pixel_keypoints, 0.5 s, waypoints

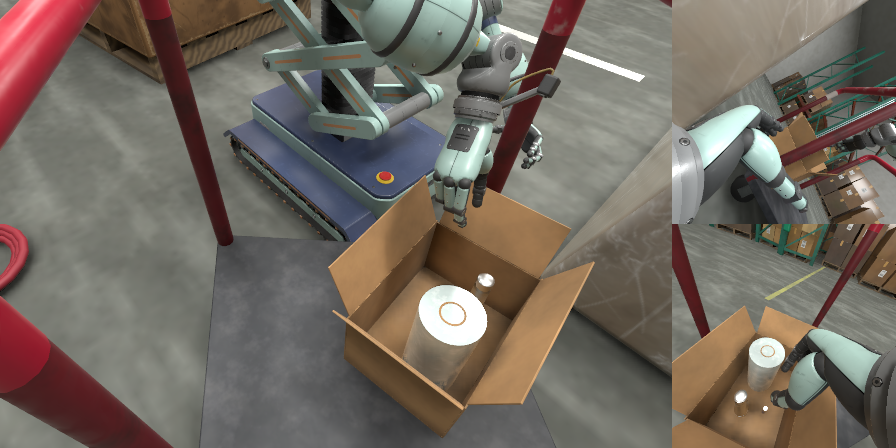R 206 -22 628, 25 72 65, -63 63 -46, 20, tips 15 22 124, 15 71 125, 7 44 74, -10 41 66. L 419 -196 977, -80 30 -52, -57 -64 51, 96, tips 15 12 123, 21 -106 124, 4 -106 125, -13 -107 122. Camera 935, 1 -66 -75

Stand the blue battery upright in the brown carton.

R629373490638462490627483493t500500500i500500500m500500500r500500500 L699363500653358500691397500
